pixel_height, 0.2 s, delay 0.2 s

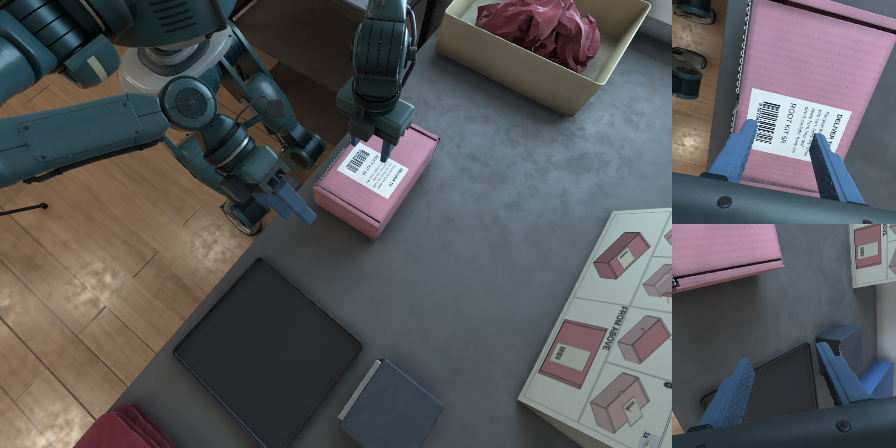R -76 491 207, 56 73 -39, 60 -68 -42, 60. L 49 529 351, 1 100 0, 82 -1 -57, 52. Base. Camera 652, -2 93 36, 100 3 0

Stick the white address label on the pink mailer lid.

R294212161 L391094166500500500508 B500500500
